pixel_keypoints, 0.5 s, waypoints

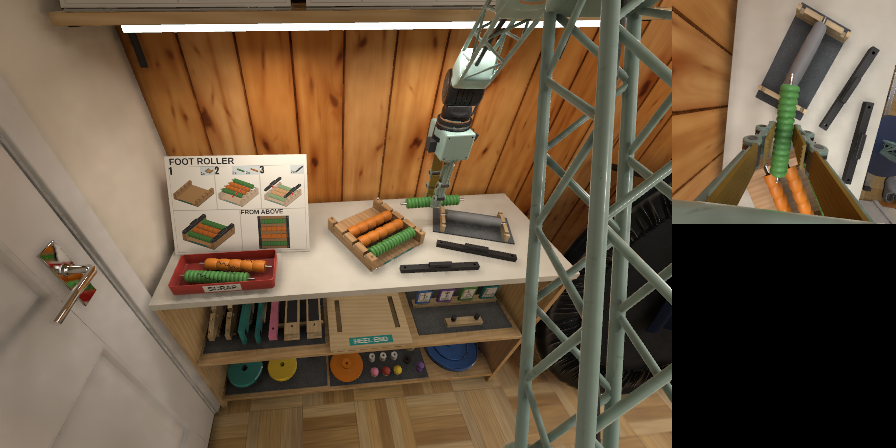R 322 -90 953, 1 75 66, 10 66 -74, 34. Base. Head -5 40. Camera 665, 0 -77 -64

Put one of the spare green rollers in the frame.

R543416510536460495540464524 B500500500 E499500
